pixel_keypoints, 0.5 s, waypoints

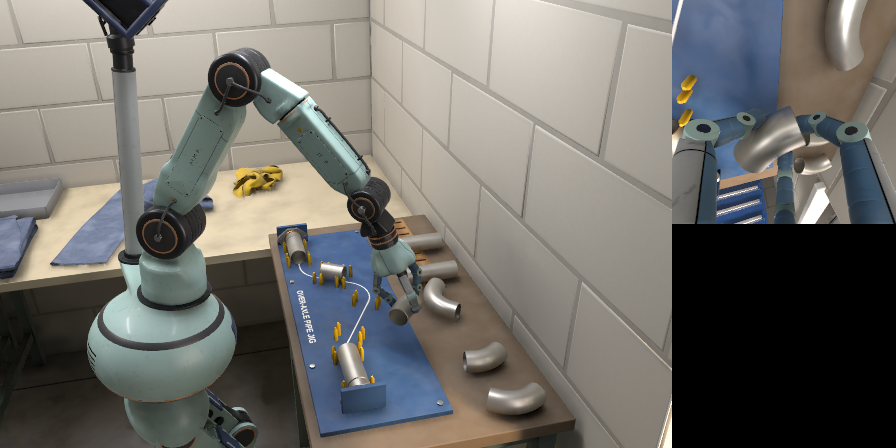R 156 166 1312, 36 85 38, 90 -20 -39, 38, tips 0 -31 146, 16 9 143, -27 18 146. Base. Camera 861, -4 -89 -46

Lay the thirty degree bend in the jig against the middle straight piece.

R497562488501632490519620513t500509497i500500500m508488496
